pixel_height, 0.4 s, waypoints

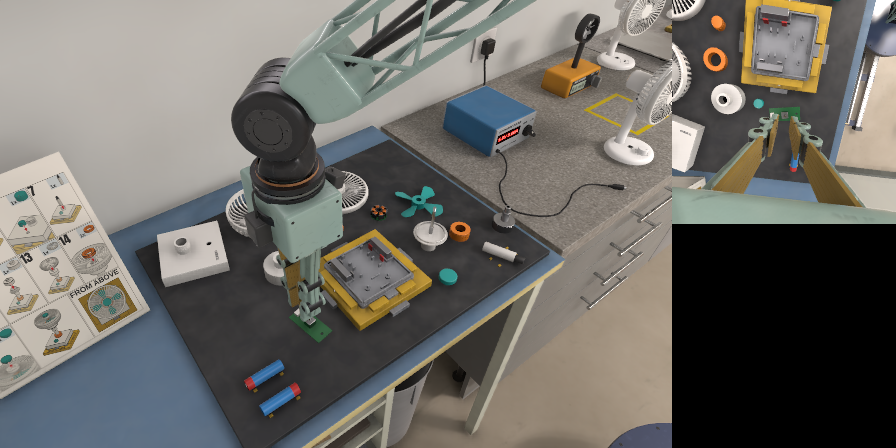R -62 603 458, 1 100 1, 57 0 -82, 23. Camera 689, -1 69 72, 100 2 0

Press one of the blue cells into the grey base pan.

R259357070499499501500
